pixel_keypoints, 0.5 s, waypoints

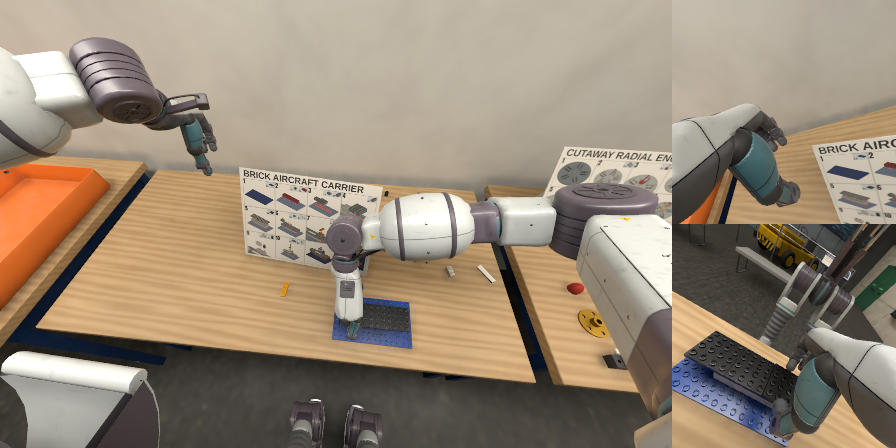R 43 247 658, 5 58 81, -11 81 -58, 35, tips 23 20 139, 23 95 140, 9 56 80. L -321 -170 593, 0 58 81, 24 79 -56, 69, tips 21 -13 153, 30 -103 155, 6 -102 154. Base. Camera 735, 0 -58 -81

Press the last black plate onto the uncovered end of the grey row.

R517598476517604484515639476t498497506i499504507m500499506 L346328500370413504373383497t500500500m500500500 B500500500
